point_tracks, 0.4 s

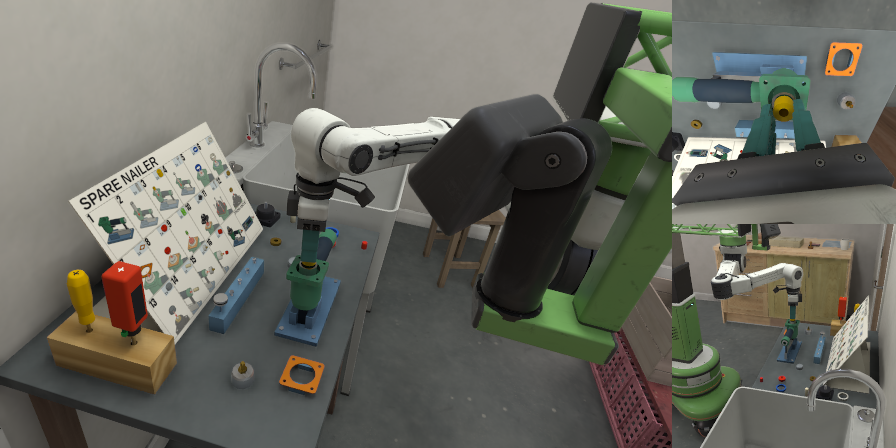R -49 49 801, -11 85 52, -2 52 -85, 25. Base. Camera 657, 11 -85 -52
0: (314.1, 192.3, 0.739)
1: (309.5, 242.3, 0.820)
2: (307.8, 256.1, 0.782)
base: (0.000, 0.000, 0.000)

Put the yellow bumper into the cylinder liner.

0: (313.2, 196.6, 0.742)
1: (308.3, 247.2, 0.819)
2: (307.0, 257.8, 0.791)
